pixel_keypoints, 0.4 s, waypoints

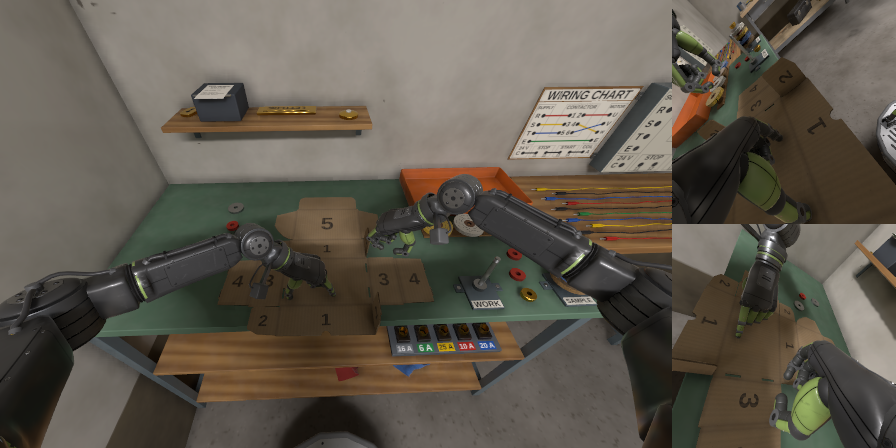R 128 67 631, 0 73 69, -92 -27 28, 11, tips 17 29 107, 18 65 108, 6 43 74, -10 40 66, -21 39 60. L -60 178 652, 1 71 70, -100 6 -5, 66, tips 17 9 122, 15 -99 125, 6 -44 74, -10 -40 66, -21 -39 60. Base. Camera 594, 0 -72 -69

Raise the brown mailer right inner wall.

R590497500580550507571544505t500500500i500499500m500500500r500500500l501500500 L473567515461609510488608512t501499500i501507501m500500501r500500500l501500500 B500500500
